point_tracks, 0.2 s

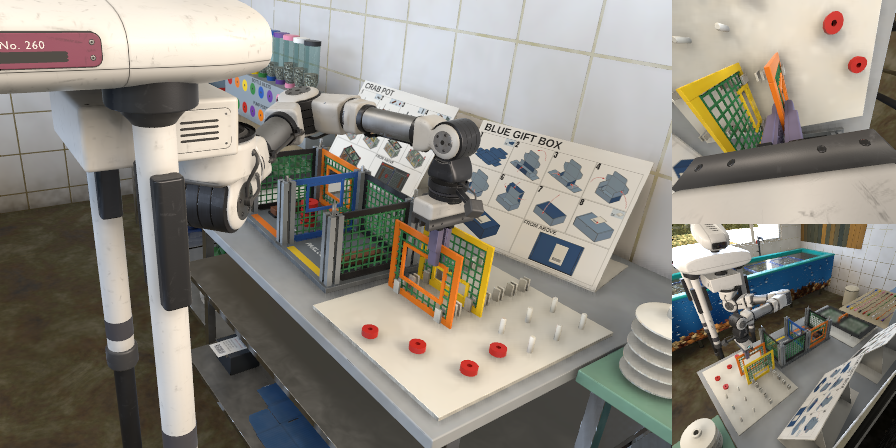R 184 62 1064, -7 91 41, -82 18 -54, 4. Base. Camera 1405, 6 -91 -41
0: (445.2, 195.7, 1.015)
1: (440.5, 255.2, 1.070)
2: (430.8, 258.0, 1.057)
base: (0.000, 0.000, 0.000)

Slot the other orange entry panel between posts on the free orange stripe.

0: (446.0, 190.4, 1.011)
1: (440.4, 250.6, 1.065)
2: (432.4, 252.9, 1.054)
